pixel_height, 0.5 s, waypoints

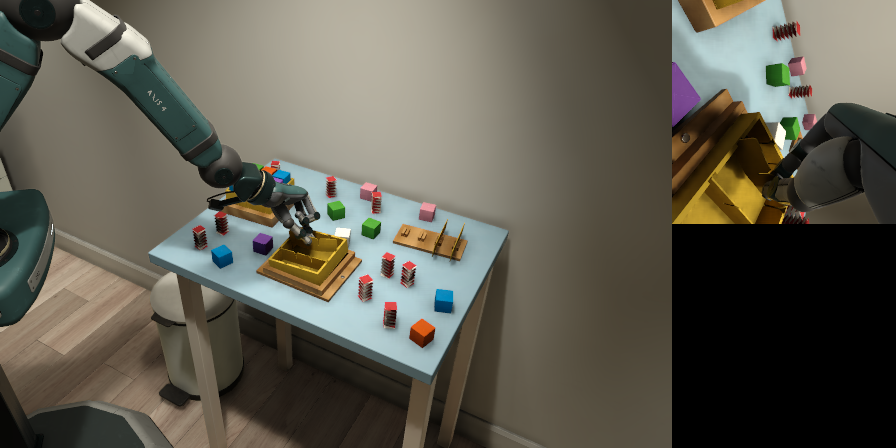R -40 677 889, 48 82 -31, 56 -1 83, 0, tips 15 39 125, 17 51 125, 6 43 69. Base. Camera 743, 1 59 81, 100 -2 0

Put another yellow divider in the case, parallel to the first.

R310237062498500505500t501507498i500497499m500500501
